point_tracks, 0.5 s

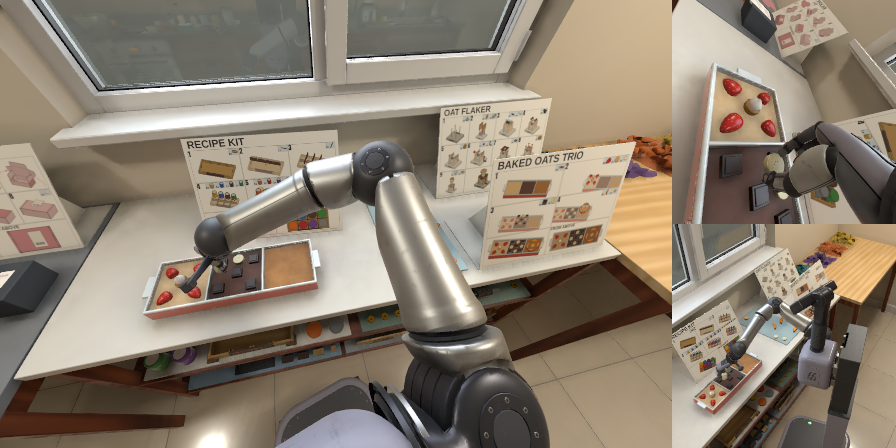R -291 103 555, 1 66 76, -81 -44 39, 13, tips 12 21 105, 13 56 105, 5 38 54, -9 35 48. Base. Head -26 49. Camera 568, 0 -65 -76
0: (194.2, 234.6, 0.465)
1: (221.6, 267.9, 0.549)
2: (213.5, 261.1, 0.562)
3: (0.012, 0.021, 0.105)
4: (0.013, 0.056, 0.105)
5: (0.005, 0.038, 0.054)
6: (-0.009, 0.035, 0.048)
base: (0.000, 0.000, 0.000)
head: (-0.446, 0.857)

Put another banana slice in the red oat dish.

0: (192.5, 240.1, 0.473)
1: (218.0, 270.6, 0.560)
2: (212.9, 266.6, 0.567)
3: (0.013, 0.030, 0.102)
4: (0.014, 0.048, 0.104)
